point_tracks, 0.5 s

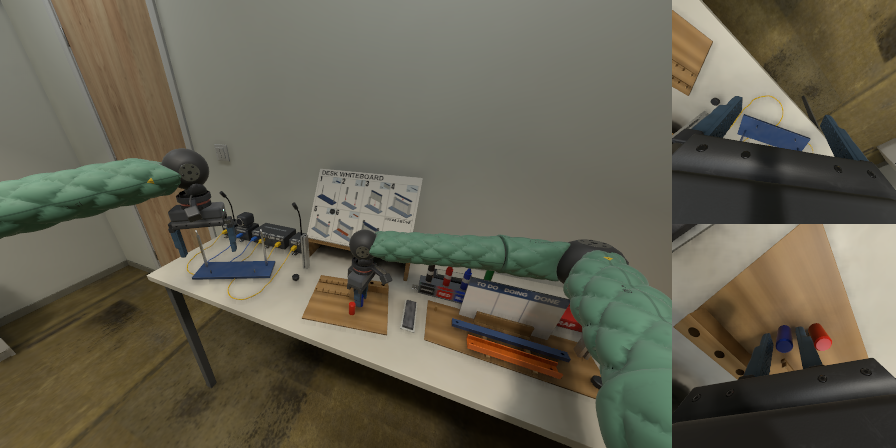R 82 247 740, 0 90 44, -54 37 -76, 33. L -333 66 588, 0 90 43, -97 10 -21, 110. Base. Camera 578, 0 -90 -44
0: (361.8, 268.3, 0.687)
1: (363.3, 292.9, 0.760)
2: (356.1, 302.9, 0.720)
10: (196.0, 205.3, 0.536)
11: (180.5, 251.1, 0.574)
12: (234.6, 245.1, 0.602)
base: (0.000, 0.000, 0.000)

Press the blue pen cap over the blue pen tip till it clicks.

0: (361.6, 268.7, 0.688)
1: (360.9, 296.1, 0.748)
2: (358.2, 299.9, 0.733)
10: (195.9, 205.3, 0.536)
11: (180.4, 251.2, 0.574)
12: (234.5, 245.2, 0.602)
